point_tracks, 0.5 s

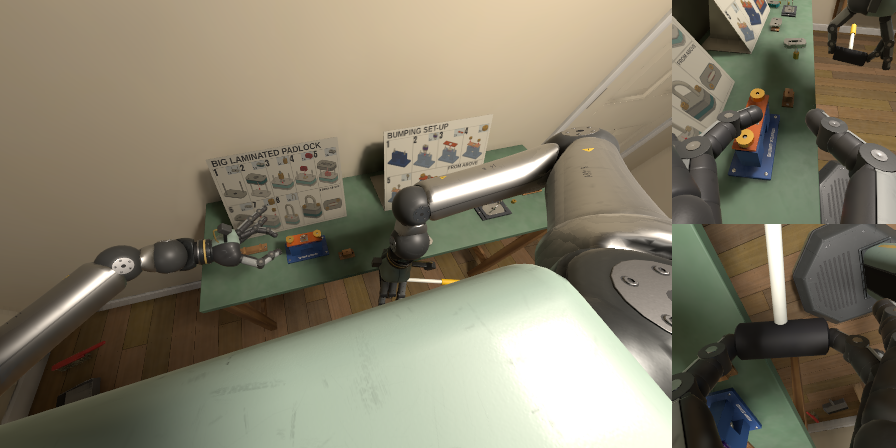R 147 156 654, -1 52 85, -1 85 -52, 69, tips 0 -46 145, 23 77 145, 0 41 147, -23 80 145. L -170 53 609, 89 -8 45, 31 83 -46, 36, tips 0 28 145, 23 -103 129, 0 -26 146, -23 -98 133. Base. Head -16 58. Camera 1600, 0 -52 -85
0: (395.0, 261.1, 0.552)
1: (383.7, 262.1, 0.678)
2: (386.9, 292.1, 0.631)
3: (0.000, -0.046, 0.145)
4: (0.023, 0.077, 0.145)
5: (0.000, 0.041, 0.147)
6: (-0.023, 0.080, 0.145)
10: (223.4, 248.4, 0.556)
11: (274.4, 251.6, 0.596)
12: (270.6, 233.7, 0.622)
13: (0.000, 0.028, 0.145)
14: (0.023, -0.103, 0.129)
15: (0.000, -0.026, 0.146)
16: (-0.023, -0.098, 0.133)
base: (0.000, 0.000, 0.000)
head: (-0.286, 1.021)

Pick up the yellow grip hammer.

0: (397.5, 215.3, 0.551)
1: (391.5, 227.8, 0.671)
2: (383.8, 248.6, 0.636)
3: (0.000, -0.019, 0.140)
4: (0.023, 0.078, 0.145)
5: (0.000, 0.003, 0.136)
6: (-0.023, 0.079, 0.145)
10: (223.3, 248.4, 0.556)
11: (274.3, 251.5, 0.596)
12: (270.6, 233.7, 0.622)
13: (0.000, 0.027, 0.145)
16: (-0.023, -0.102, 0.129)
head: (-0.284, 1.019)
